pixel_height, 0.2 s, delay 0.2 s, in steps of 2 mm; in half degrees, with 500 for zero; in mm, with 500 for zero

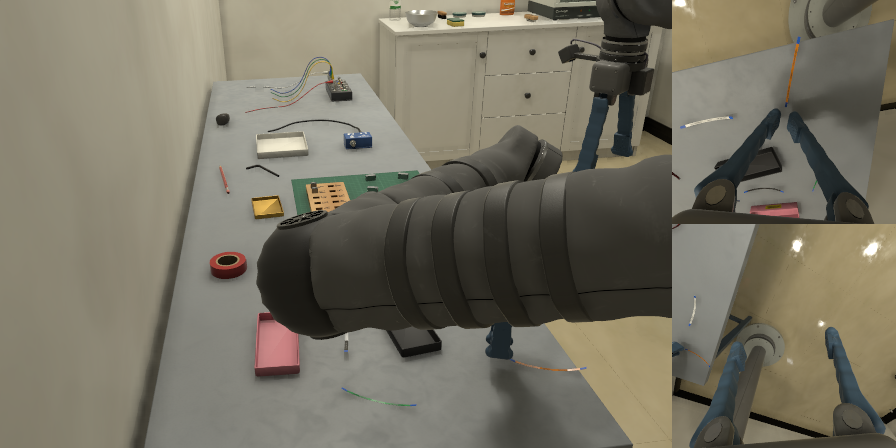R 424 369 954, 0 100 0, 71 0 71, 124. L 205 520 680, 0 100 0, -24 0 -97, 12. Camera 1353, -1 44 90, 100 3 0

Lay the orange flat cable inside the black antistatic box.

L505353408500500500500
